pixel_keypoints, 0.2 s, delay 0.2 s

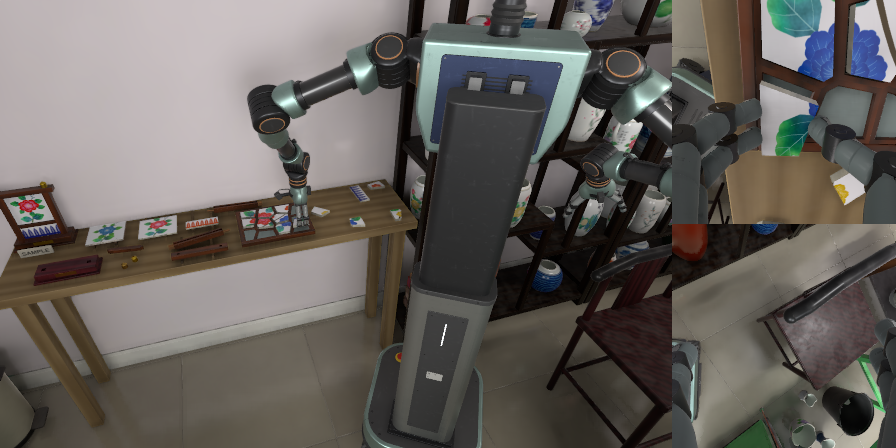R 783 -44 1290, 39 52 76, 92 -17 -35, 126, tips 0 -75 146, 12 74 147, -12 74 147. L -127 -15 1517, 0 80 60, -27 -58 77, 32, tips 0 26 145, 12 -23 146, -12 -23 146. Base. Camera 946, 0 -80 -60

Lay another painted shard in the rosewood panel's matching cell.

L462453503463491500465499507t500491498i500508498m500507498 B500500500
